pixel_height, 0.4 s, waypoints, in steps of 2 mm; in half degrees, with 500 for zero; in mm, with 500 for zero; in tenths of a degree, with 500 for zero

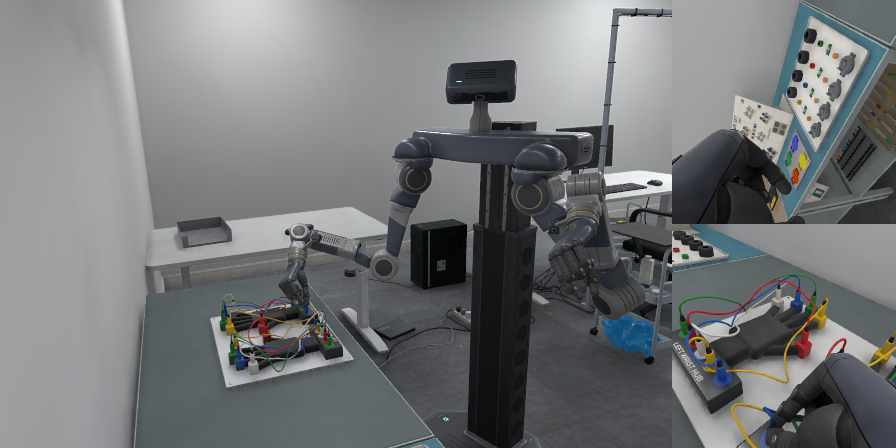R -125 615 1415, 39 86 -33, -65 0 -76, 0, tips 16 39 125, 17 53 126, 7 44 65, -9 41 58, -21 40 52. L 462 377 870, 23 77 -60, 93 0 36, 11, tips 15 -28 124, 15 -66 126, 6 -43 74, -10 -40 66, -22 -39 60. Base. Camera 1451, -1 25 97, 100 4 0

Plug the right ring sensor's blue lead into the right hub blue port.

R305306410499500499500t502527488i504472486m500501498r499503498l500502498 L584290538500499500501t500499500i500500500m500500500r500500500l501500499 B501499500
